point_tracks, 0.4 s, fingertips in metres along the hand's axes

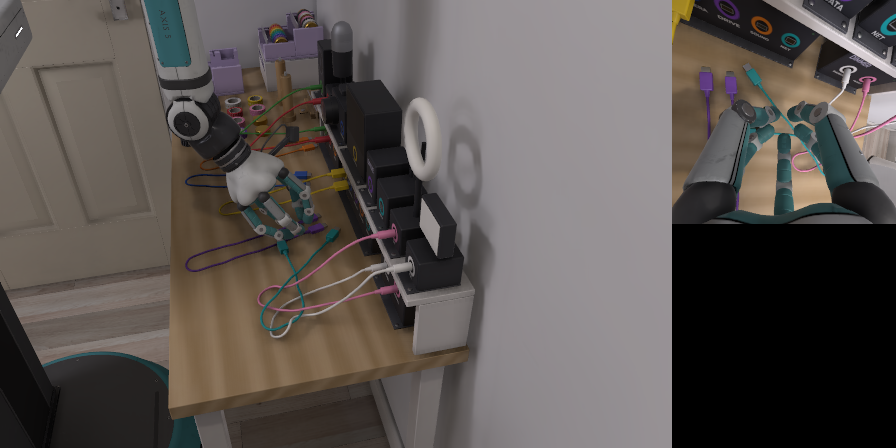R -70 -3 1001, 59 67 44, -32 70 -64, 26, tips 0 -21 146, 19 -6 147, 13 17 147, -12 17 147, -20 -6 146. Base. Camera 682, -2 -80 -60
0: (249.2, 172.3, 0.948)
1: (299.6, 212.1, 1.016)
2: (290.0, 230.7, 0.986)
3 thumb: (0.000, -0.021, 0.146)
4 index: (0.019, -0.006, 0.147)
5 middle: (0.013, 0.017, 0.147)
6 ring: (-0.012, 0.017, 0.147)
7 little: (-0.020, -0.006, 0.146)
base: (0.000, 0.000, 0.000)

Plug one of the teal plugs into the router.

0: (251.0, 177.2, 0.939)
1: (300.3, 212.9, 1.016)
2: (294.7, 232.1, 0.986)
3 thumb: (0.000, -0.021, 0.147)
4 index: (0.020, -0.007, 0.147)
7 little: (-0.020, -0.006, 0.147)
